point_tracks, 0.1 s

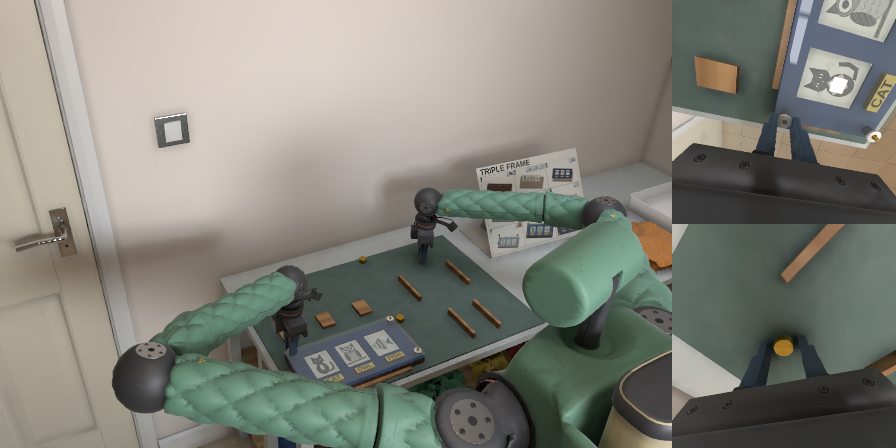R 281 107 2025, -2 84 53, -5 53 -84, 38. L -117 319 1606, -2 85 53, 46 48 -75, 18. Base. Camera 1188, 1 -85 -53
0: (424.6, 224.7, 1.961)
1: (420.5, 250.6, 2.050)
2: (421.8, 260.9, 2.000)
10: (289.0, 310.6, 1.542)
11: (292.9, 351.1, 1.592)
12: (287.0, 341.8, 1.621)
base: (0.000, 0.000, 0.000)

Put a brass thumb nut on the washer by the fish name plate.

0: (424.7, 224.7, 1.961)
1: (420.6, 250.6, 2.049)
2: (421.9, 260.9, 2.000)
10: (289.0, 311.1, 1.544)
11: (292.5, 350.9, 1.595)
12: (287.3, 342.7, 1.620)
